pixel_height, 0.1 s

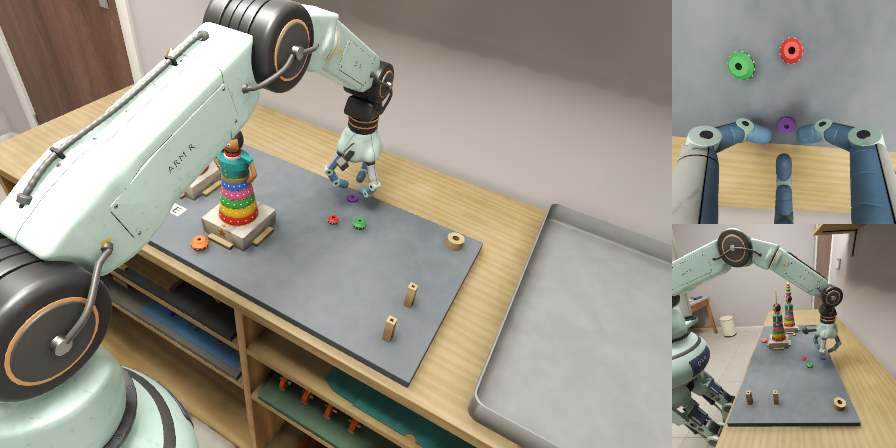R 83 624 823, 0 100 1, -56 -1 83, 31, tips 0 -23 133, 20 11 133, -20 12 133. Base. Camera 678, 4 67 75, 100 -7 0

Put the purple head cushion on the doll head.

R353189046500500500501t500499500i500500500m501500500 B500500500
